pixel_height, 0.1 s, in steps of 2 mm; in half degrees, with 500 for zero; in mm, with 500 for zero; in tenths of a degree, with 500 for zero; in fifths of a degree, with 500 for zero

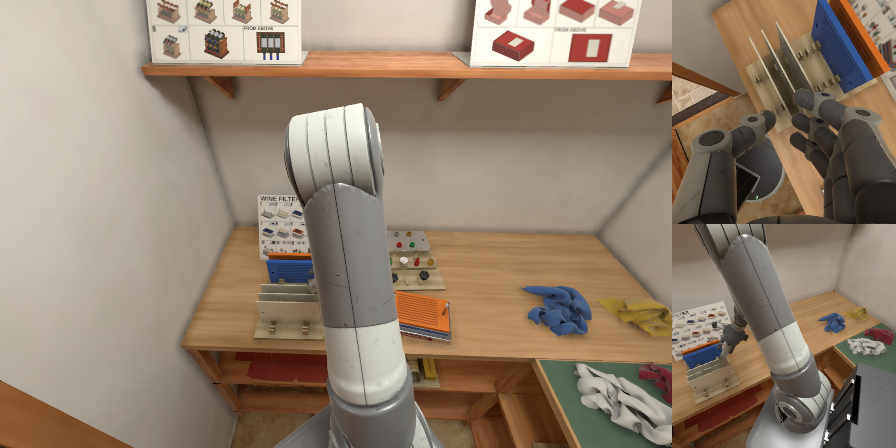R -59 721 552, -48 86 17, 51 12 85, 18, tips 0 -22 176, 30 19 178, 0 20 178, -30 20 178. Base. Head -35 41. Camera 1853, 0 66 75, 100 0 0

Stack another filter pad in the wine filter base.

R301280560503475477500t500500500i500500500m500500500r500500500 B500500500 E500500
